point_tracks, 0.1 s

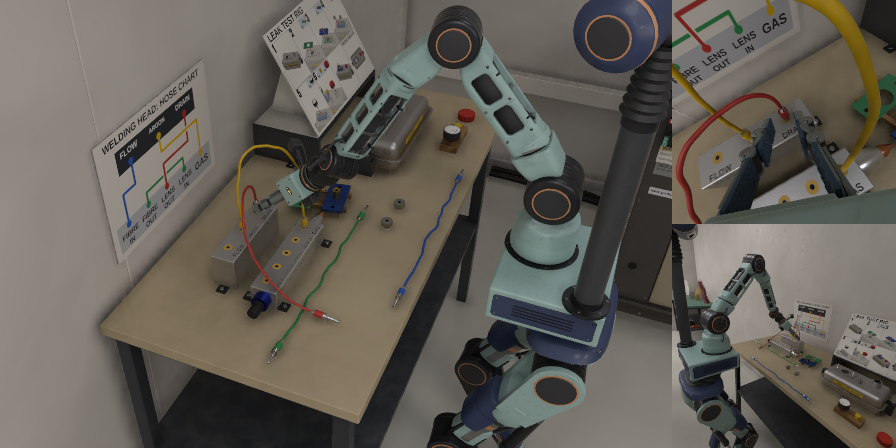R -160 -48 1764, -59 28 76, 62 -44 65, 32. Base. Camera 1204, 0 -78 -63
0: (294.5, 185.8, 1.673)
1: (258.3, 206.8, 1.747)
2: (273.5, 197.4, 1.780)
base: (0.000, 0.000, 0.000)

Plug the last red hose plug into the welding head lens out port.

0: (303.2, 181.4, 1.646)
1: (267.8, 205.3, 1.721)
2: (283.0, 195.4, 1.754)
